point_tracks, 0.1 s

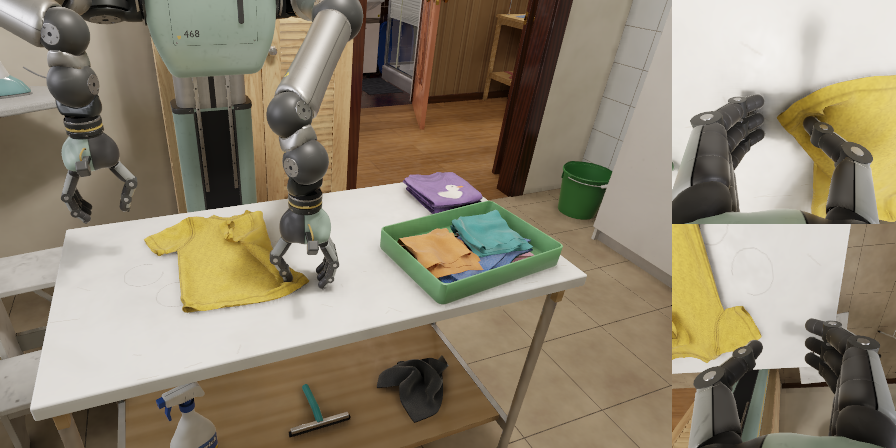R -442 -34 919, -3 85 52, -94 16 -31, 49, tips 0 -35 145, 23 32 147, 0 32 147, -23 32 147. L -60 96 918, -4 86 51, -99 3 -13, 45, tips 0 32 145, 23 -31 147, 0 -31 147, -23 -31 147. Base. Camera 1374, 3 -86 -51
0: (88.7, 146.4, 0.857)
1: (123.2, 202.6, 0.930)
2: (83.7, 208.0, 0.908)
3: (0.000, -0.035, 0.145)
4: (0.023, 0.032, 0.147)
5: (0.000, 0.032, 0.147)
6: (-0.023, 0.032, 0.147)
10: (304.2, 219.2, 0.857)
11: (286.6, 274.1, 0.914)
12: (320.8, 272.6, 0.922)
13: (0.000, 0.032, 0.145)
14: (0.023, -0.031, 0.147)
15: (0.000, -0.031, 0.147)
16: (-0.023, -0.031, 0.147)
base: (0.000, 0.000, 0.000)

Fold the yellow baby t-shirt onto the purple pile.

0: (88.8, 146.3, 0.856)
1: (123.1, 202.6, 0.929)
2: (83.9, 207.9, 0.908)
10: (303.2, 219.6, 0.857)
11: (287.1, 274.5, 0.915)
12: (318.7, 273.0, 0.922)
13: (0.000, 0.029, 0.144)
14: (0.023, -0.028, 0.146)
15: (0.000, -0.028, 0.146)
16: (-0.023, -0.028, 0.146)
